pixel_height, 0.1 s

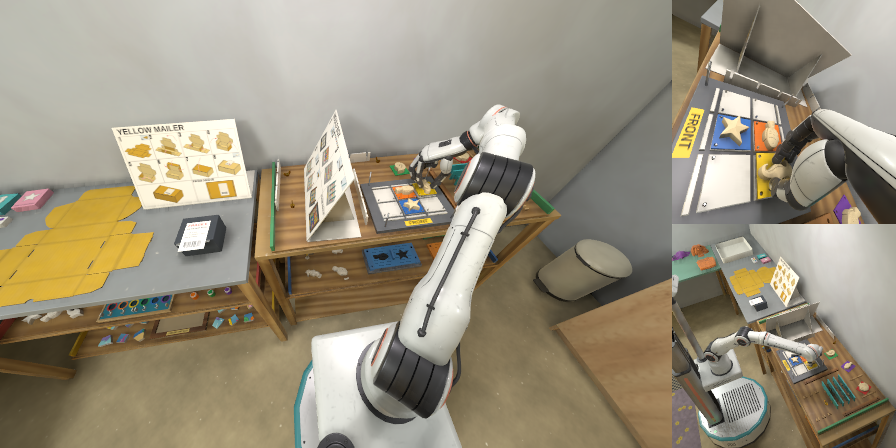R 354 576 699, 0 100 1, -92 -1 38, 28, tips 21 37 176, 34 77 178, 8 95 177, -14 61 79, -31 59 72. Base. Camera 652, 0 77 64, 100 0 0

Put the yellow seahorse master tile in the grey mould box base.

R424183070500500500485t503512498i498492497m500495499r499500500l501500501 B500500500
